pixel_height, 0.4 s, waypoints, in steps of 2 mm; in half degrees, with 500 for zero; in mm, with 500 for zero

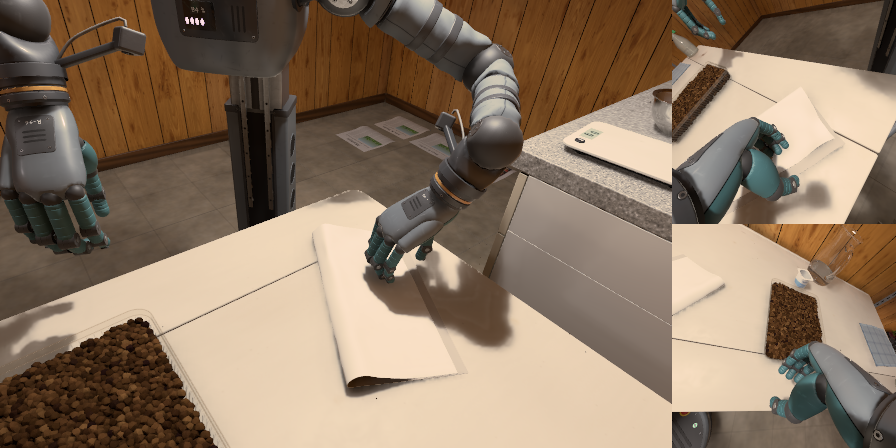R -262 305 390, 3 98 22, 26 20 -94, 36, tips 15 22 124, 21 73 125, 4 72 125, -12 73 122, -28 75 109. L 125 412 477, 15 98 15, 97 -17 18, 41, tips 15 -18 124, 21 -76 125, 4 -73 124, -12 -76 121, -27 -78 109. Camera 1192, 3 60 80, 100 -6 0

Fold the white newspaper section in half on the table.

R097222444500500500499t500500500i500500501m500500500r500500500l500501500 L398256394500500500504t500501500i500500500m499493502r500498500l500500500
